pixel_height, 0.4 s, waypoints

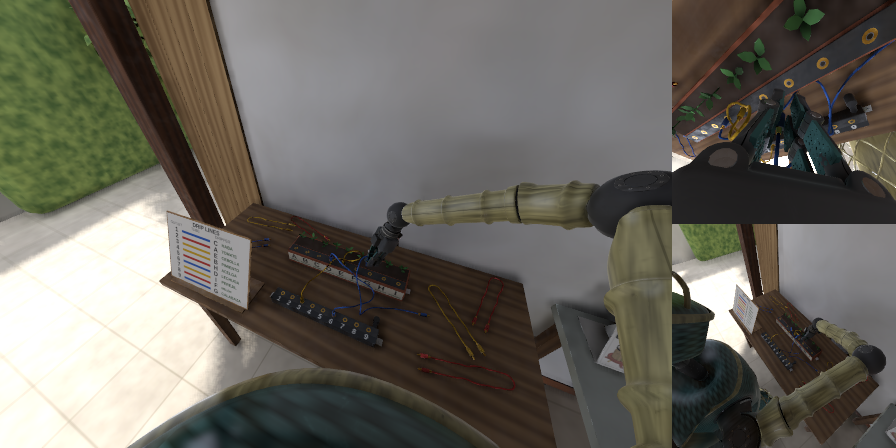R 146 699 567, -30 95 -7, 25 1 -97, 12. Base. Head 23 42. Camera 862, 0 67 75, 100 0 0

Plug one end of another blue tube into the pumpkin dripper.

R372260161500500501488 B500500500
